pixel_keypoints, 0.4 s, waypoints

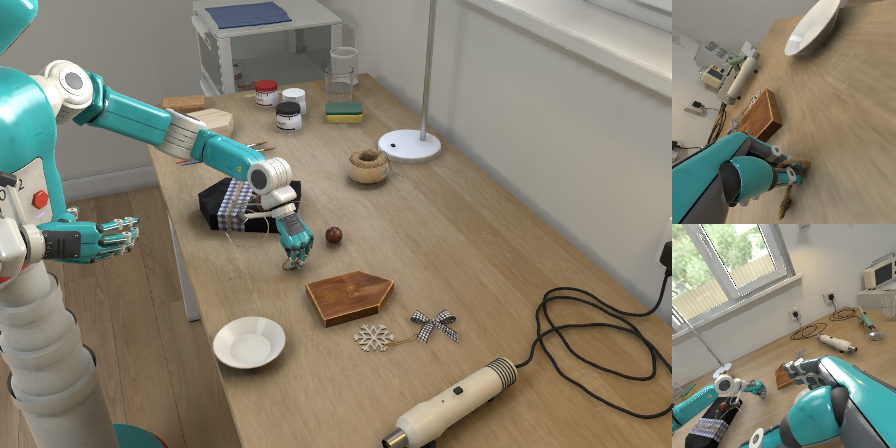R -284 -8 775, 14 -32 94, 97 21 -7, 63, tips 10 -8 81, 14 69 82, 3 70 83, -8 70 80, -19 69 68. L -76 73 1135, 1 83 56, -59 -45 67, 0, tips 9 -28 83, 16 -31 82, 4 -35 84, -6 -26 40, -14 -26 36. Camera 708, -1 -83 -56

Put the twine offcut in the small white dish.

R213543500237479500301500500 L453470500454551499460559499t501488496i500503499m499507497r500500500l500500500
